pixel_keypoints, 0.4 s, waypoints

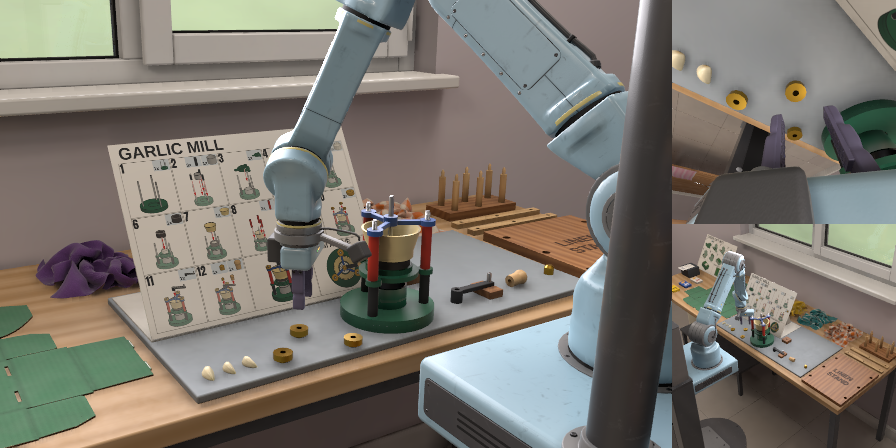R -52 109 1075, -1 96 28, 18 -28 94, 40. Base. Camera 1252, 1 -96 -29

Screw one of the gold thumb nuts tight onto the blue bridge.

R460540516456668516465643515 B500500500
